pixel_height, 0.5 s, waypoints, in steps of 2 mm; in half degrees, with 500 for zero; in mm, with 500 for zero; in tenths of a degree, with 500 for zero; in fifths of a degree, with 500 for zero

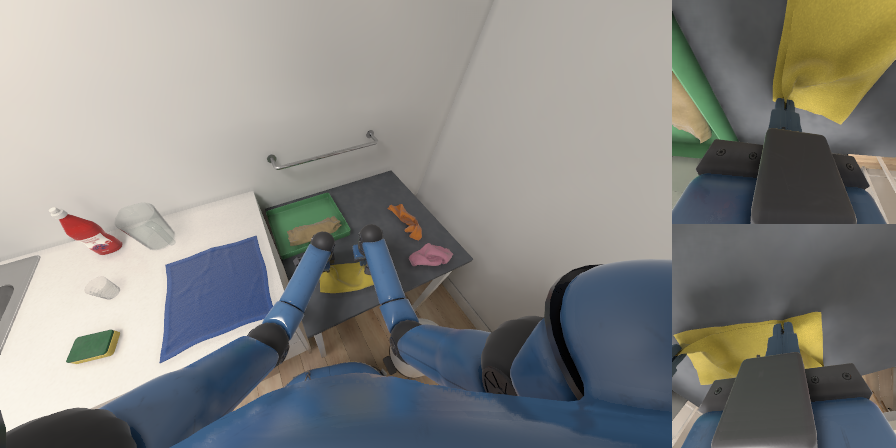R 111 824 444, -2 99 11, 99 0 16, 3. L -62 824 414, -9 99 10, 15 11 -98, 2. Base. Head -10 52. Camera 1635, 0 79 61, 100 0 0

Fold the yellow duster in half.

R362261405499501500501 L320267404500501499502 B500500500
